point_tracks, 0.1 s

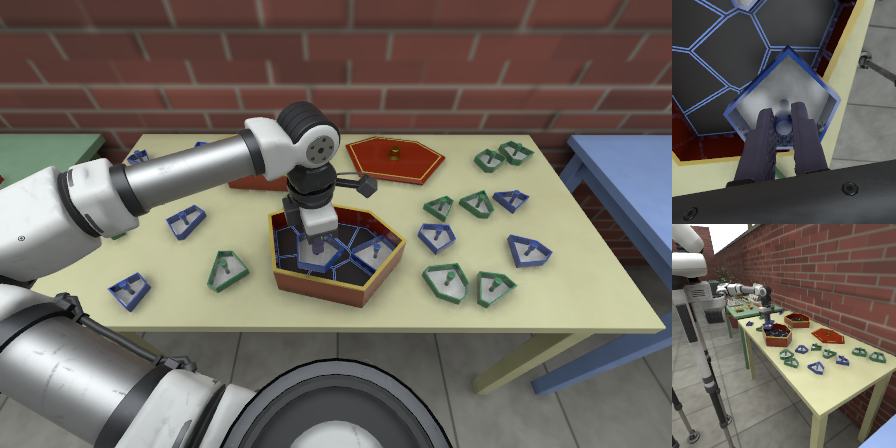R -36 33 548, 0 64 76, 31 73 -61, 14. Base. Head 0 50. Camera 582, 0 -65 -76
0: (311.2, 194.0, 0.457)
1: (312.5, 234.5, 0.559)
2: (317.5, 248.7, 0.538)
base: (0.000, 0.000, 0.000)
head: (0.001, 0.869)

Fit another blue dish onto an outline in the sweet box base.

0: (344.8, 197.3, 0.458)
1: (341.9, 239.9, 0.556)
2: (345.3, 248.4, 0.543)
